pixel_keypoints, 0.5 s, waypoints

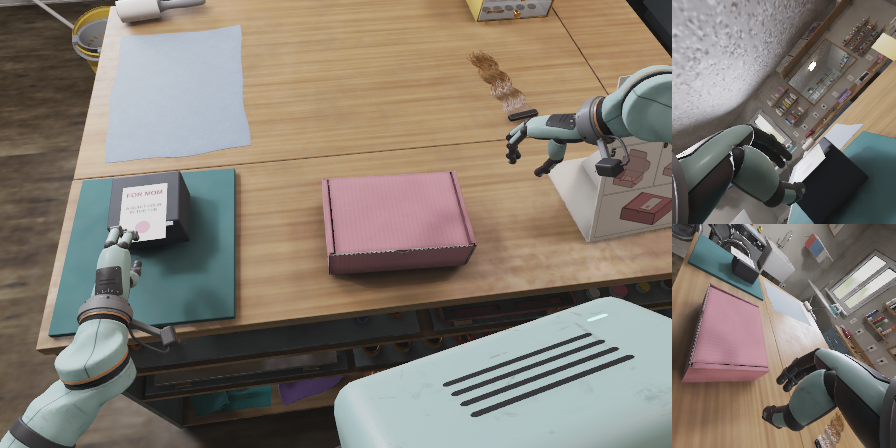R 304 -96 733, -1 54 84, -76 -55 34, 30, tips 12 18 105, 17 61 105, 4 61 105. L -313 43 714, -13 -21 97, 11 97 22, 30, tips 13 -18 104, 18 -61 106, 4 -60 105. Base. Camera 1606, 1 -54 -84

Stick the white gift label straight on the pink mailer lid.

R721324500705422499674396501t500500500i500500500m500500500 L278562555307550546301506546t500500500i500500500m501500500
